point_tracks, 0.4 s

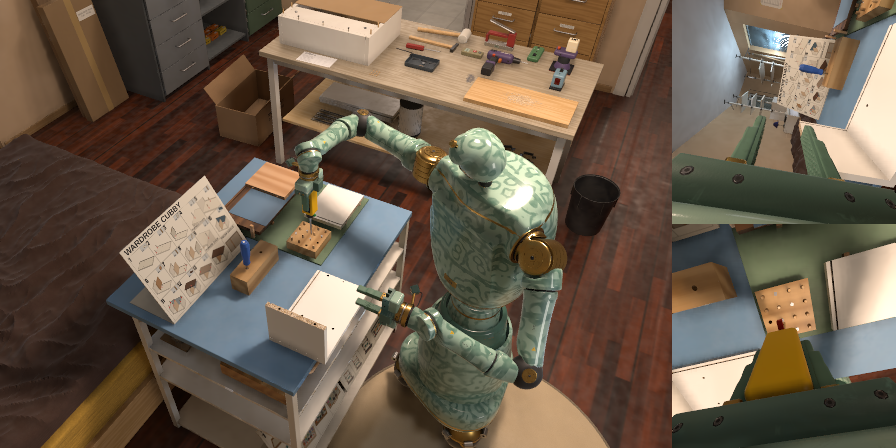R -90 -72 2023, -1 72 69, 47 -61 64, 42. L 72 206 1699, -89 -34 32, -3 74 67, 44. Base. Camera 1562, 0 -72 -69
0: (307.9, 174.7, 1.940)
1: (304.1, 207.3, 2.003)
2: (313.2, 196.7, 2.043)
10: (398.4, 310.9, 1.661)
11: (359.3, 302.2, 1.721)
12: (360.7, 287.4, 1.678)
base: (0.000, 0.000, 0.000)

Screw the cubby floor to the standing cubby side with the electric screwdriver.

0: (306.9, 175.2, 1.939)
1: (306.3, 204.3, 2.015)
2: (309.4, 200.6, 2.029)
10: (397.4, 311.8, 1.661)
11: (358.3, 303.0, 1.721)
12: (359.6, 288.3, 1.678)
base: (-0.002, 0.000, 0.000)
